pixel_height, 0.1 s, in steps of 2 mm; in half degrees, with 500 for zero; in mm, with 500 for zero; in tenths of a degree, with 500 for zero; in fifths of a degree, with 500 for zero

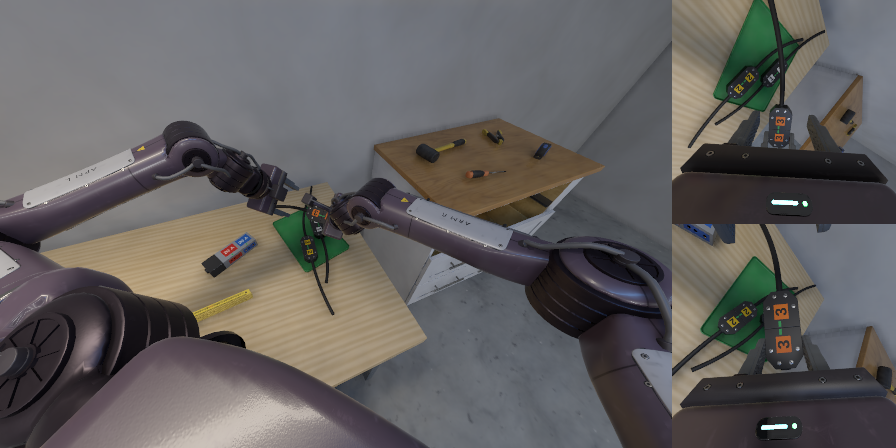R -17 474 469, -22 71 67, 33 -59 73, 50. L -129 413 473, 36 79 49, 32 -60 73, 68. Base. Head 29 47. Camera 1493, 0 73 68, 100 0 0

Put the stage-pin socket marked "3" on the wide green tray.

R329216509500500500490 L289200540 B501497517 E500500
